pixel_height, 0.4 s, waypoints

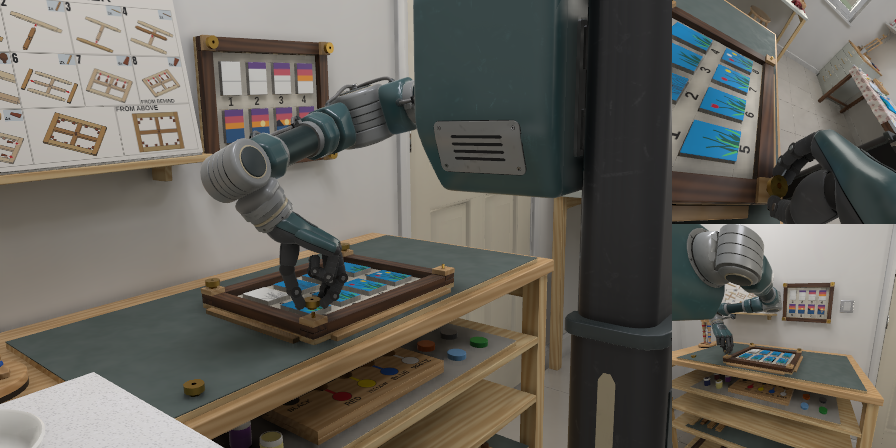R -45 279 873, 0 100 -1, 93 1 37, 19, tips 15 28 124, 24 63 126, 7 62 125, -10 43 56, -22 42 51. Base. Camera 357, -1 19 98, 100 4 0

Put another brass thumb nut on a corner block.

R312298077500500500485t501509498i499494498m500496499r499500501l501499501 B500500500
